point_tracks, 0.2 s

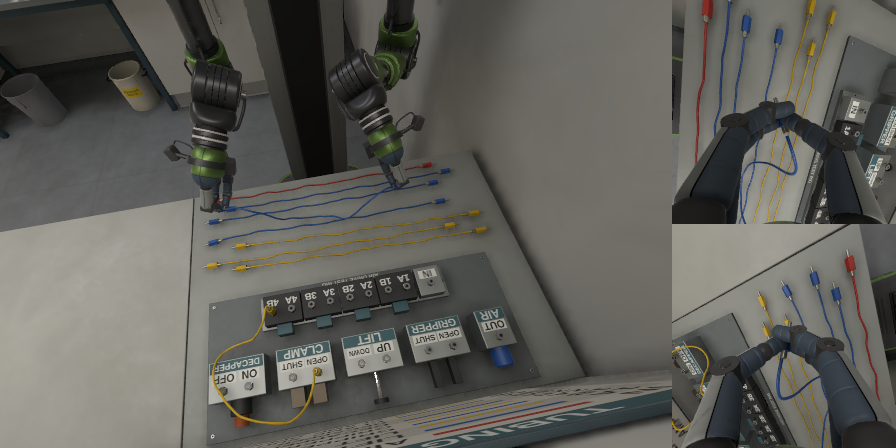R -250 -40 667, -17 62 76, 12 -75 64, 0, tips 0 -5 141, 12 -4 143, -12 13 147. L 139 -95 697, 38 55 74, 28 69 -66, 0, tips 0 5 142, 12 2 142, -12 -12 146. Base. Camera 707, -5 -48 -87
0: (208.9, 159.8, 0.575)
1: (214.9, 207.4, 0.660)
2: (218.3, 200.6, 0.673)
3: (0.000, -0.005, 0.141)
4: (0.012, -0.004, 0.143)
5: (-0.012, 0.013, 0.147)
10: (383.4, 139.2, 0.608)
11: (399.8, 182.8, 0.691)
12: (396.0, 177.3, 0.704)
13: (0.000, 0.005, 0.142)
14: (0.012, 0.002, 0.142)
15: (-0.012, -0.012, 0.146)
base: (0.000, 0.000, 0.000)

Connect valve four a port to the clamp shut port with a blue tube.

0: (189.4, 168.6, 0.562)
1: (209.3, 224.0, 0.631)
2: (216.5, 218.2, 0.644)
3: (0.000, 0.015, 0.130)
4: (0.012, -0.017, 0.135)
5: (-0.012, -0.011, 0.135)
10: (353.9, 153.3, 0.590)
11: (360.1, 207.7, 0.657)
12: (354.5, 203.5, 0.671)
13: (0.000, -0.024, 0.121)
14: (0.012, 0.020, 0.130)
15: (-0.012, 0.018, 0.129)
